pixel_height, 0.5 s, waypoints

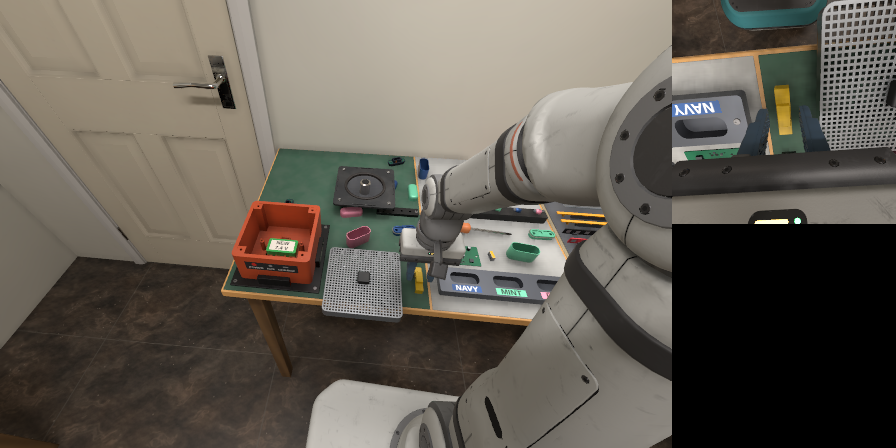R 179 549 350, 0 100 0, -99 0 11, 32. Base. Head 8 48. Camera 579, 0 74 67, 100 0 0

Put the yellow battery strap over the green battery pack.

R419275027500500500492 B500500500
